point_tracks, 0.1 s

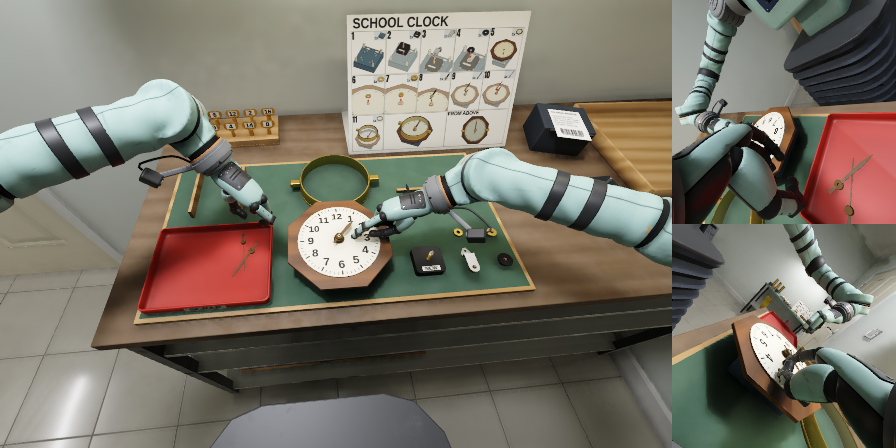R 84 20 554, -29 56 78, -96 -16 -23, 0, tips 28 66 79, 24 91 102, 5 33 54. L -144 -5 521, -1 58 82, -91 -35 24, 14, tips 14 -21 91, 14 -58 92, 5 -37 60. Base. Head -5 46. Camera 520, 1 -58 -81
0: (410.6, 193.0, 0.461)
1: (384.5, 234.7, 0.557)
2: (374.7, 233.0, 0.552)
3: (0.028, 0.066, 0.079)
4: (0.024, 0.091, 0.102)
5: (0.005, 0.033, 0.054)
10: (235.0, 171.1, 0.424)
11: (245.3, 216.9, 0.526)
12: (261.4, 223.5, 0.517)
13: (0.014, -0.021, 0.091)
14: (0.014, -0.058, 0.092)
15: (0.005, -0.037, 0.060)
base: (0.000, 0.000, 0.000)
head: (-0.086, 0.801)

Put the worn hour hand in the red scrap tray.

0: (410.4, 193.5, 0.463)
1: (384.8, 235.0, 0.558)
2: (375.0, 233.4, 0.554)
3: (0.027, 0.066, 0.080)
4: (0.024, 0.088, 0.103)
5: (0.004, 0.033, 0.053)
10: (270.4, 169.9, 0.417)
11: (274.9, 215.9, 0.520)
12: (289.5, 225.2, 0.508)
14: (0.014, -0.059, 0.092)
15: (0.005, -0.037, 0.062)
